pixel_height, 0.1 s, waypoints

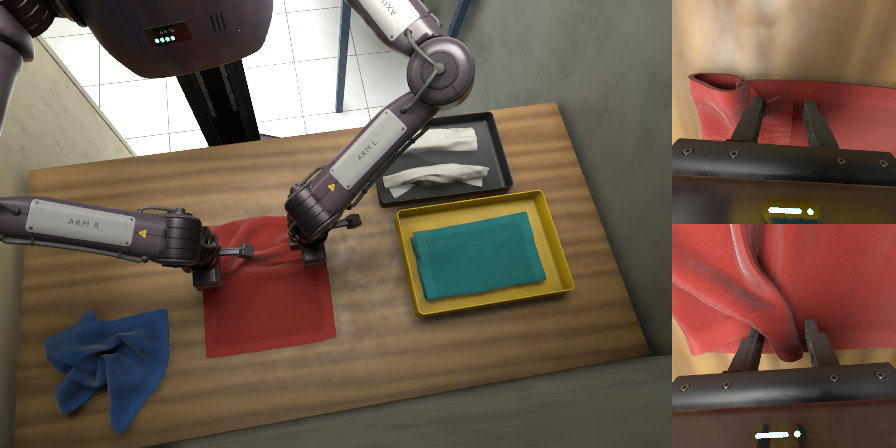R -228 989 232, 0 100 0, 16 0 -99, 44. L -20 989 280, 0 100 1, 16 0 -99, 42. Base. Camera 1012, 3 94 33, 100 -3 0

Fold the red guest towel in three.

R215270023500500500461 L311250023500500500460 B500501500
